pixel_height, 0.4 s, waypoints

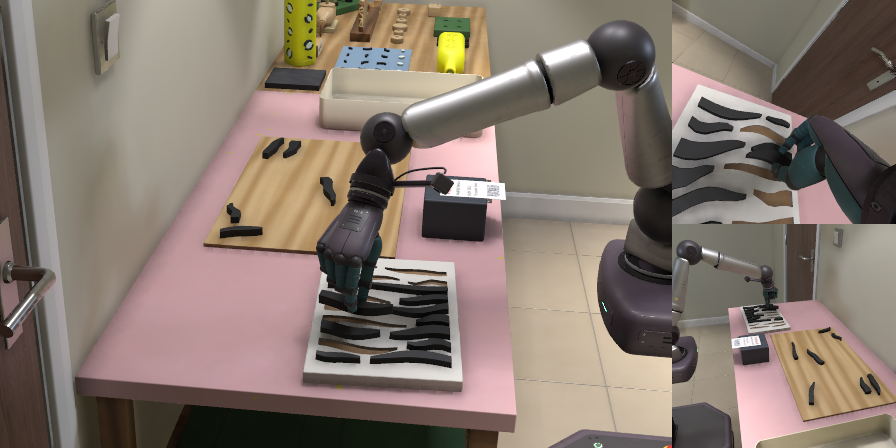R 44 710 1260, 0 100 0, -46 0 -89, 7, tips 16 30 124, 16 61 126, 7 45 63, -10 43 56, -22 42 51. Base. Camera 774, 1 42 91, 100 -2 0

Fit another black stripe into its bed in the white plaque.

R359330051499482500493t501509498i501491498m500500500r500500500l501500500
